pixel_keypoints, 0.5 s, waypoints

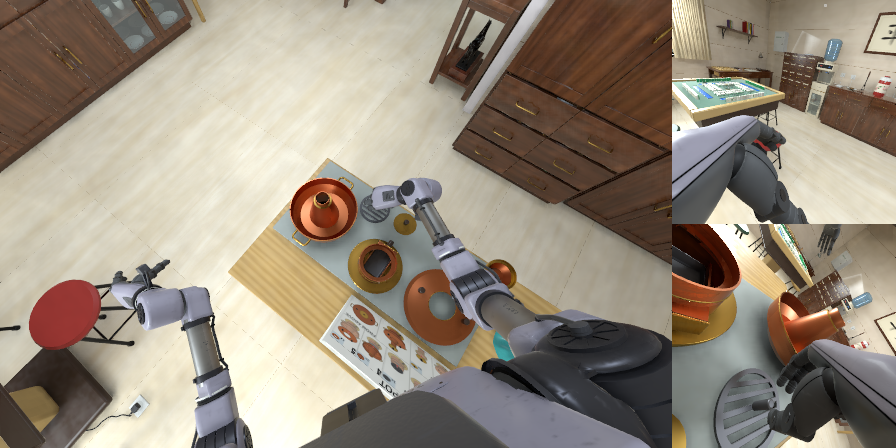R 156 -74 945, -6 -2 100, -99 13 -5, 30, tips 15 24 124, 23 70 125, 5 70 125, -11 40 66, -27 38 59. L -530 127 694, -26 -38 89, 94 -32 14, 96, tips 15 12 123, 26 -105 124, 5 -106 125, -16 -106 122, -40 -102 103. Base. Camera 954, 0 -31 -95

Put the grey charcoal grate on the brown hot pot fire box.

R548465507548467506532469506t500499500i500501500m500500500r500500500l500500499 L286609500329557500286578500 B500500500
